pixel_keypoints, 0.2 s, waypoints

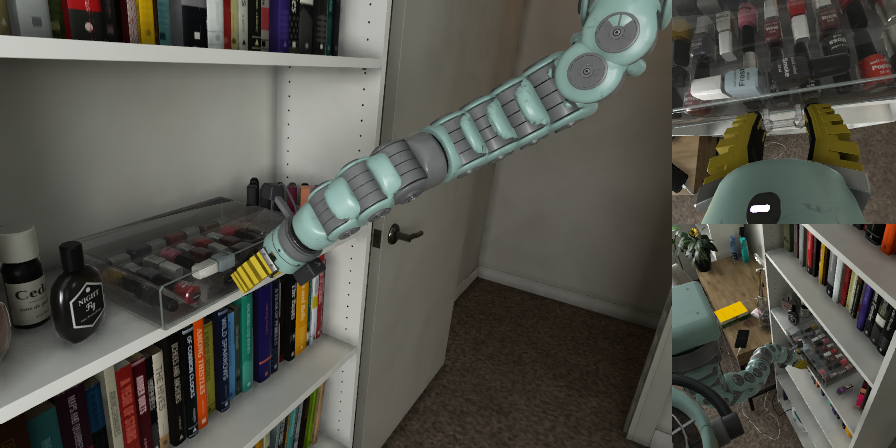R -120 76 718, -65 51 57, 52 -25 82, 44. Camera 348, 6 -94 -34

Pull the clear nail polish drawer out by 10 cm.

R472515497414581504436563492
